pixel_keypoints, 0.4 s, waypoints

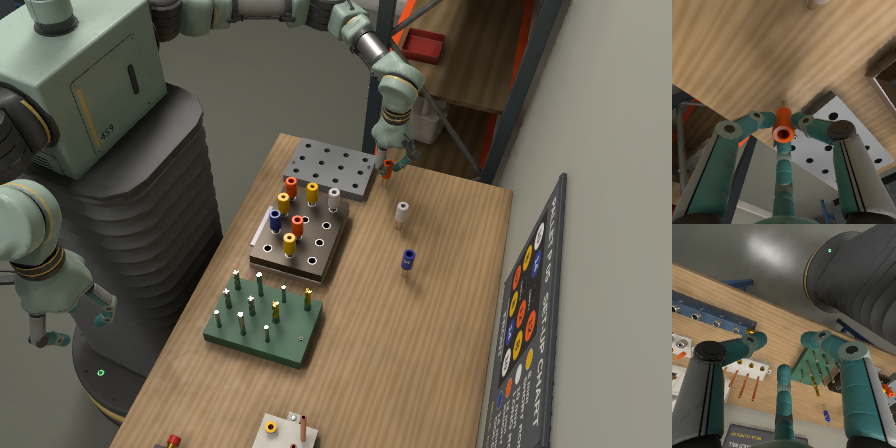R -378 141 836, -5 62 78, 41 -70 58, 45, tips 0 -31 146, 26 15 146, -26 15 146. L 122 -139 1353, -5 62 78, -56 63 -54, 20, tips 0 18 147, 16 -9 147, -15 -9 147. Base. Camera 1041, 5 -62 -78

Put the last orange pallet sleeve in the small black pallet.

R215575500226671499258615502t500500500i500500500m500500500 L553346464543411470549402464t500489494i486508492m515509491 B500500500
